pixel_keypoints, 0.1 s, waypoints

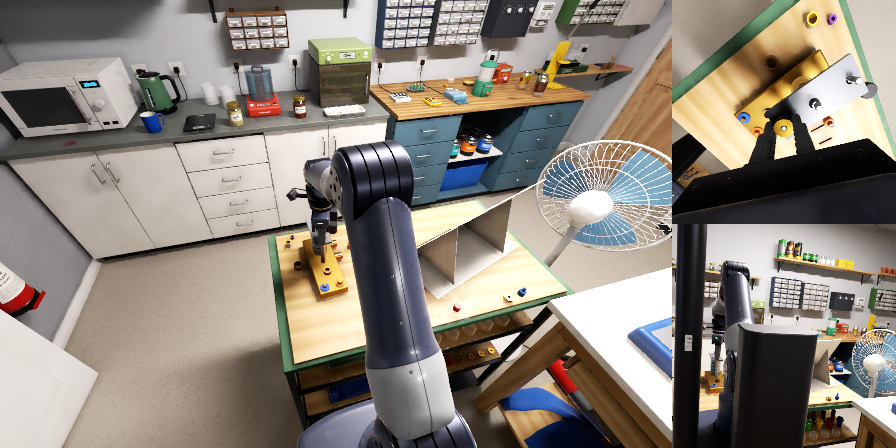R -41 39 843, -1 74 68, 2 -68 74, 25. Base. Camera 759, 0 -73 -68

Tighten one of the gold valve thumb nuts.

R484471500484521512487514488 B501499500
